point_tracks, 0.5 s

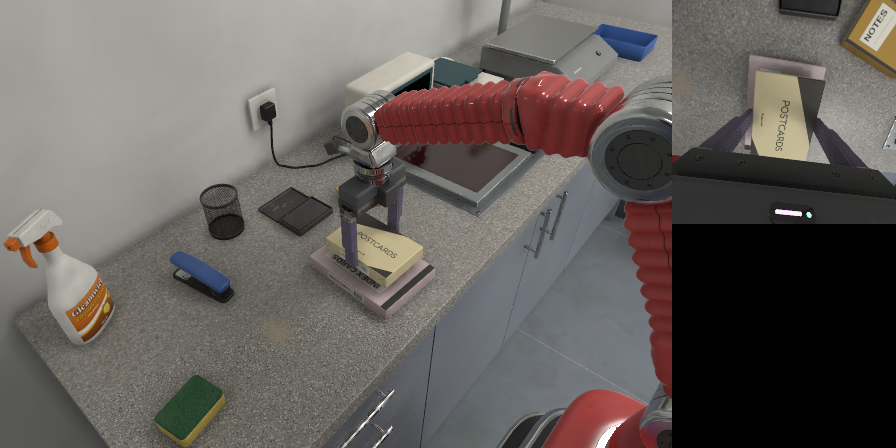R 73 37 995, 5 74 67, 71 -50 50, 110. Camera 1677, -5 -75 -66
0: (371.9, 193.7, 0.915)
1: (349.1, 259.5, 0.962)
2: (393.8, 225.1, 1.027)

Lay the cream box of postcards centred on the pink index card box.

0: (369.9, 201.1, 0.924)
1: (348.1, 265.0, 0.973)
2: (390.9, 232.7, 1.035)
